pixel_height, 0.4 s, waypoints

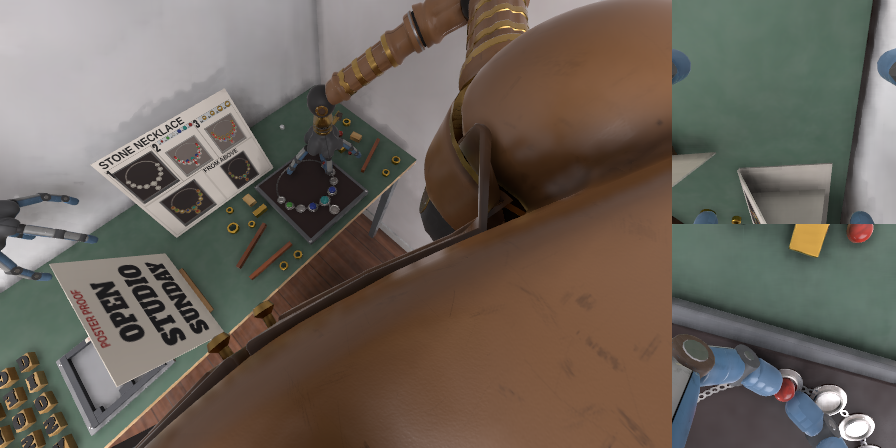R -40 782 587, -1 100 0, 29 0 -96, 12, tips 0 -16 162, 134 0 167, 0 16 162, -135 0 166. L -758 643 238, 15 98 14, -99 13 10, 190, tips 0 105 179, 105 0 179, 0 -105 179, -105 0 179. Base. Camera 811, 0 92 40, 100 0 0

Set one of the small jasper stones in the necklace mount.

R324164027500500500507t500497500i500500500m500504501r501500501 L057236168500500500499t500500500i500500501m500500501r500500501 B500500500
